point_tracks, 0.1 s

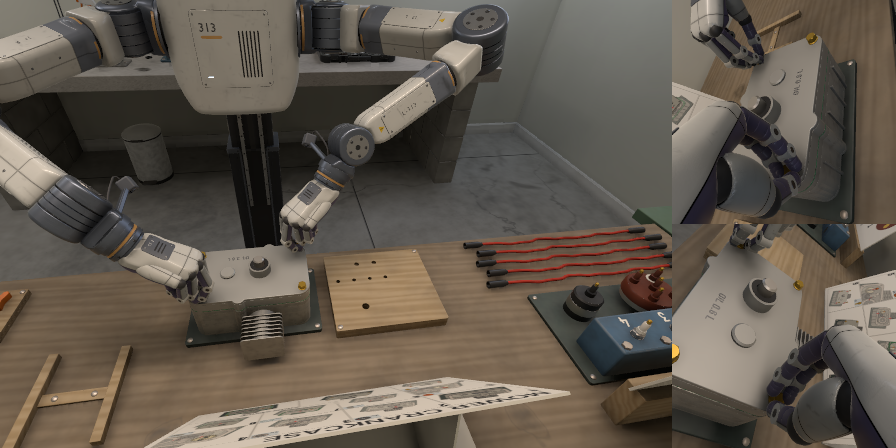R -249 120 614, 2 78 63, 100 -2 0, 1, tips 15 38 124, 23 54 124, 6 54 124, -10 42 57, -22 41 52. L -74 38 721, -6 79 61, 76 -36 55, 0, tips 17 -42 123, 24 -54 124, 6 -54 123, -10 -42 56, -23 -42 51. Base. Camera 604, 3 -77 -63
0: (169.6, 240.7, 0.538)
1: (185.0, 292.4, 0.614)
2: (197.3, 292.2, 0.614)
3: (0.015, 0.038, 0.124)
4: (0.023, 0.054, 0.124)
5: (0.006, 0.054, 0.124)
6: (-0.010, 0.042, 0.057)
7: (-0.022, 0.041, 0.052)
10: (298.5, 191.7, 0.648)
11: (302.3, 239.6, 0.726)
12: (294.4, 243.5, 0.715)
13: (0.017, -0.042, 0.123)
14: (0.024, -0.054, 0.124)
15: (0.006, -0.054, 0.123)
16: (-0.010, -0.042, 0.056)
17: (-0.023, -0.042, 0.051)
base: (0.000, 0.000, 0.000)

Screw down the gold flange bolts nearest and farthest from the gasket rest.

0: (170.4, 242.8, 0.540)
1: (186.7, 293.3, 0.617)
2: (197.2, 294.9, 0.614)
3: (0.015, 0.041, 0.122)
4: (0.023, 0.055, 0.124)
5: (0.007, 0.055, 0.124)
6: (-0.011, 0.042, 0.058)
7: (-0.021, 0.040, 0.052)
10: (298.2, 195.2, 0.646)
11: (302.4, 243.1, 0.724)
12: (293.4, 245.8, 0.716)
13: (0.015, -0.045, 0.122)
14: (0.023, -0.054, 0.124)
15: (0.006, -0.055, 0.123)
16: (-0.010, -0.043, 0.056)
17: (-0.022, -0.041, 0.052)
